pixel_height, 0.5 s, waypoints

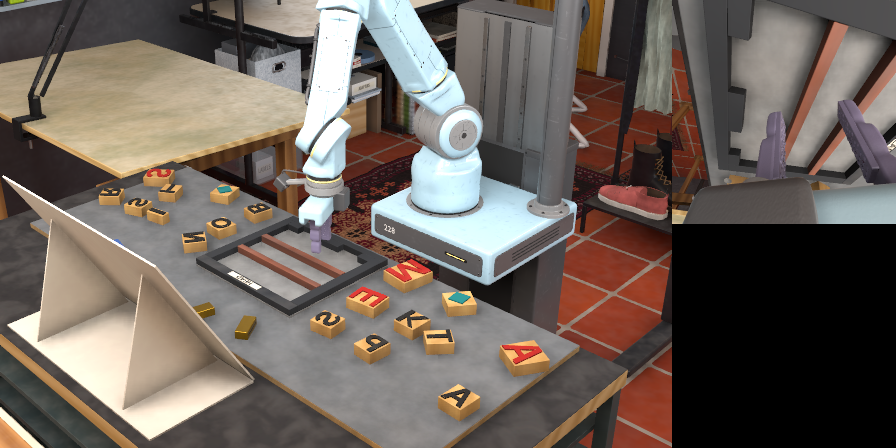R -30 781 1499, 0 100 0, -32 0 -95, 43. Base. Camera 855, -1 45 89, 100 1 0

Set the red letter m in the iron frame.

R377246072500405499526
